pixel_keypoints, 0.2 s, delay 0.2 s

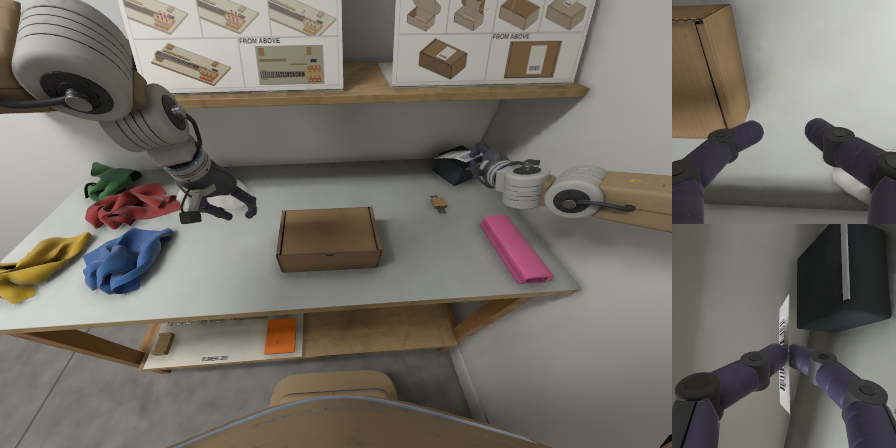R 385 -188 630, 11 -50 86, 17 86 48, 0, tips 0 -5 145, 0 7 147. L -211 -21 480, 8 45 89, -100 9 4, 28, tips 0 22 146, 0 -22 147. Base. Head -3 49. Camera 1311, 0 -66 -76

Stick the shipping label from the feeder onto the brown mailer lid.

R622425459607399466607410466t500505498i500490496 L368432499393486499411483499t500500500i500500500
